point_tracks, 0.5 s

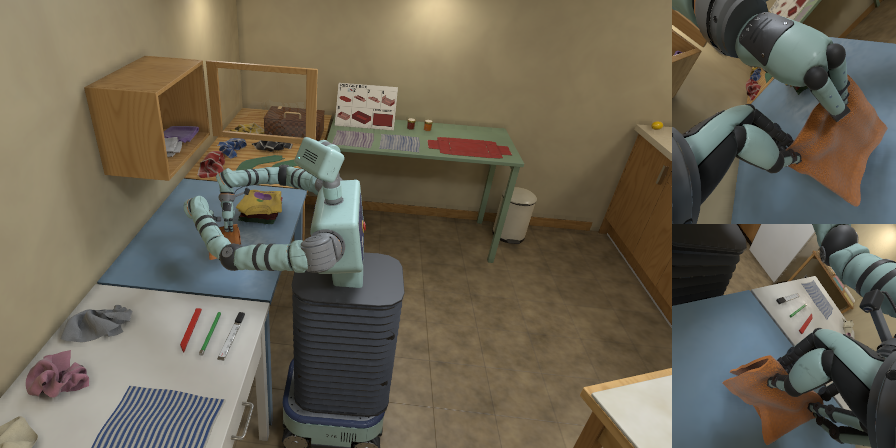R -430 21 1939, -5 81 58, 3 58 -81, 3, tips 12 25 105, 18 40 105, 3 42 106. L -511 19 1936, -5 79 62, 2 62 -79, 2, tips 13 -25 105, 18 -40 105, 3 -40 106. Base. Camera 1227, 5 -84 -54
0: (227.0, 203.6, 1.869)
1: (229.8, 226.6, 1.948)
2: (229.0, 230.0, 1.929)
3: (0.012, 0.025, 0.105)
4: (0.018, 0.040, 0.105)
5: (0.003, 0.042, 0.106)
10: (205.9, 203.6, 1.862)
11: (208.9, 229.3, 1.927)
12: (210.0, 225.9, 1.945)
13: (0.013, -0.025, 0.105)
14: (0.018, -0.040, 0.105)
15: (0.003, -0.040, 0.106)
base: (0.000, 0.000, 0.000)

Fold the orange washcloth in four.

0: (227.0, 203.6, 1.869)
1: (229.8, 226.8, 1.947)
2: (229.1, 229.7, 1.931)
3: (0.018, 0.066, 0.083)
4: (0.014, 0.015, 0.089)
5: (0.005, 0.027, 0.097)
10: (205.8, 203.7, 1.862)
11: (208.9, 229.2, 1.928)
12: (209.8, 226.1, 1.943)
13: (0.018, -0.065, 0.083)
14: (0.014, -0.015, 0.089)
15: (0.005, -0.026, 0.097)
